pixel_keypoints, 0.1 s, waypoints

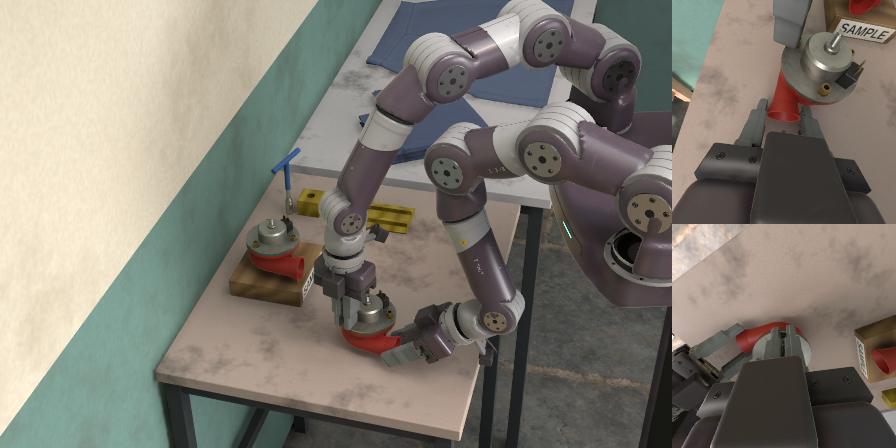R 17 162 1797, 3 81 58, -85 -29 44, 9. L 103 215 1810, -73 35 59, 35 -56 75, 46. Base. Camera 1269, -3 -81 -59

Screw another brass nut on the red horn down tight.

R504554503508641502505629504 L613652500563667499553699502 B500500501
